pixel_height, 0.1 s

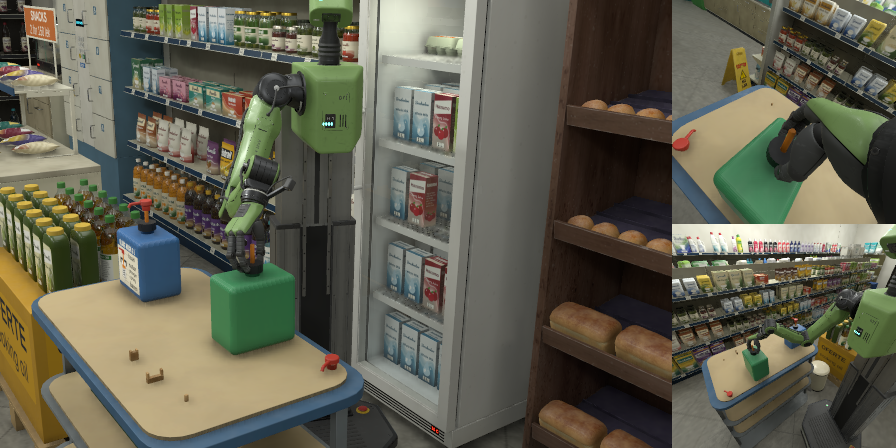R -178 599 1637, 20 97 -14, -60 1 -80, 43, tips 8 17 124, 23 74 125, 5 75 125, -10 43 55. Base. Camera 801, 1 29 96, 100 -2 0

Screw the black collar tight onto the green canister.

R251262203500501500512t504492500i500508500m500508500r500499503 B500500500
